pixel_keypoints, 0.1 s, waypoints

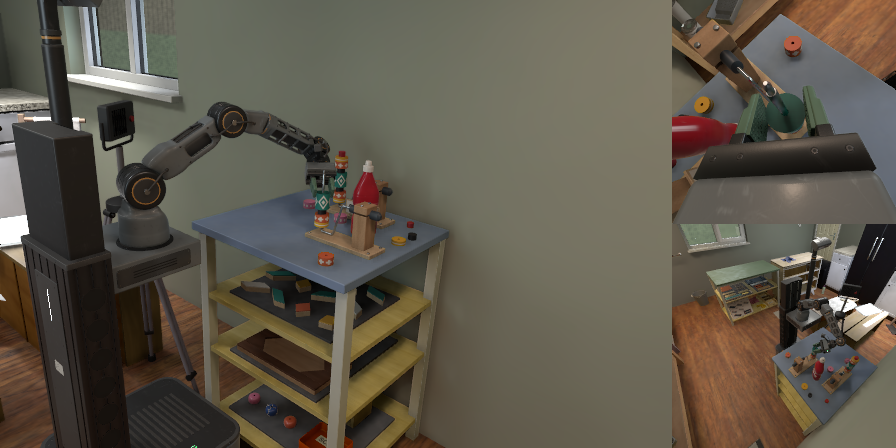R -40 -104 1627, 14 78 -61, -98 1 -21, 44. Base. Camera 1527, 6 -94 -35

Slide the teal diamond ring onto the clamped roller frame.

R482410500499450501473449499 B500500499
